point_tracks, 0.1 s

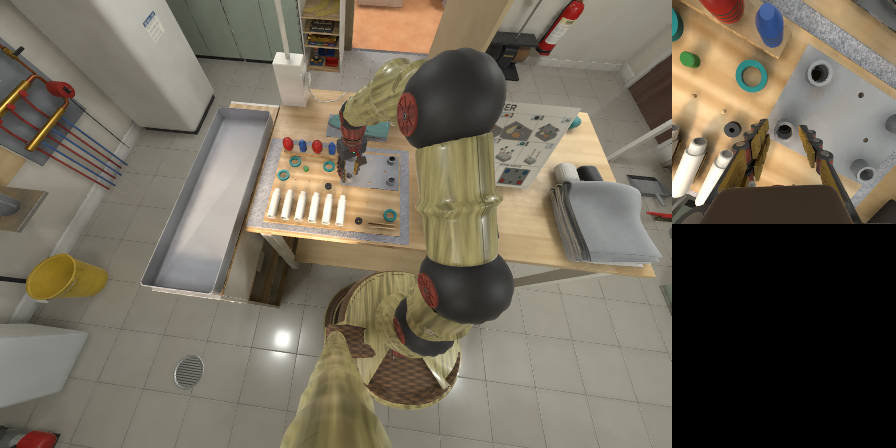R 52 -202 888, 0 39 92, 91 -39 16, 48. Base. Camera 794, 0 -38 -92
0: (350.0, 151.3, 0.777)
1: (340.4, 175.0, 0.882)
2: (355.8, 168.9, 0.893)
base: (0.000, 0.000, 0.000)

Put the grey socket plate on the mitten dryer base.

0: (349.8, 153.9, 0.790)
1: (340.4, 176.9, 0.895)
2: (355.5, 170.9, 0.906)
